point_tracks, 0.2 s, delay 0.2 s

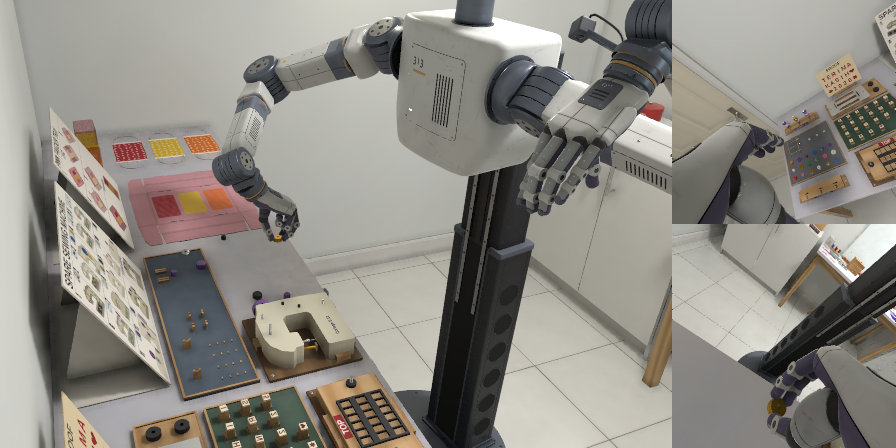R -138 26 1512, -5 88 48, 93 -14 34, 14, tips 15 31 124, 24 59 125, 6 60 125, -10 43 56, -22 42 51. L 277 -44 781, -4 88 48, 85 -22 48, 96, tips 15 12 123, 21 -106 124, 4 -106 125, -13 -107 122, -28 -104 102. Base. Camera 859, 4 -88 -48
0: (277.1, 188.2, 1.455)
1: (270.2, 234.8, 1.507)
2: (283.7, 232.7, 1.518)
3: (0.015, 0.031, 0.124)
4: (0.024, 0.059, 0.125)
5: (0.006, 0.060, 0.125)
6: (-0.010, 0.043, 0.056)
7: (-0.022, 0.042, 0.051)
10: (582.3, 92.1, 0.724)
11: (591.2, 178.6, 0.809)
12: (527.0, 197.0, 0.753)
13: (0.015, 0.012, 0.123)
14: (0.021, -0.106, 0.124)
15: (0.004, -0.106, 0.125)
16: (-0.013, -0.107, 0.122)
17: (-0.028, -0.104, 0.102)
base: (0.000, 0.000, 0.000)

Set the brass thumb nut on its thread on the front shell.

0: (299.2, 207.8, 1.374)
1: (295.5, 256.9, 1.424)
2: (301.4, 253.5, 1.438)
3: (0.017, 0.043, 0.121)
4: (0.022, 0.052, 0.123)
5: (0.006, 0.056, 0.123)
7: (-0.021, 0.041, 0.052)
10: (582.9, 92.5, 0.724)
11: (591.6, 178.8, 0.809)
12: (527.5, 197.3, 0.753)
